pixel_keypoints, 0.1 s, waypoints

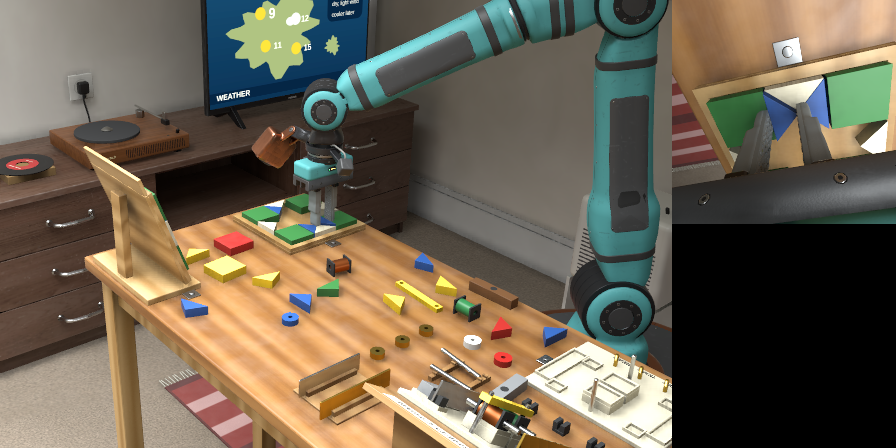R -25 -13 1620, -3 91 42, -75 25 -61, 25. Base. Camera 702, 3 -91 -42

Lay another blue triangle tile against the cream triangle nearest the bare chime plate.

R487402500498483503474494497 B500499500
